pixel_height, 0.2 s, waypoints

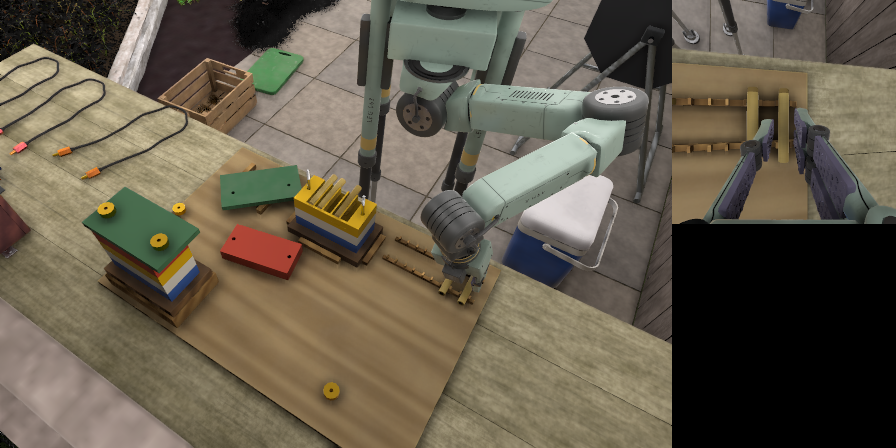R 254 759 457, 35 92 19, 83 -21 -52, 23. Base. Camera 824, 0 80 61, 100 0 0

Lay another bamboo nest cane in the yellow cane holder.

R469278050 B500500500
